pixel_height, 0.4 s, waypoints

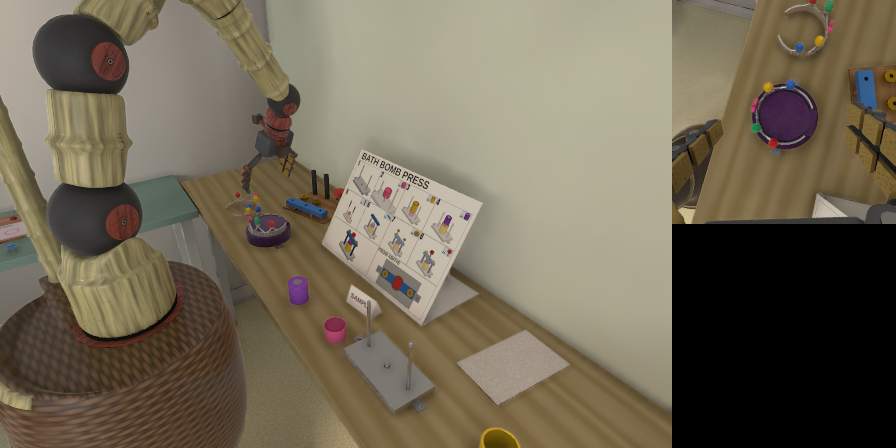R -224 494 1120, -31 91 29, 66 -1 75, 132. Base. Camera 687, -2 50 87, 100 3 0

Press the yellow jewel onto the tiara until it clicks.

done
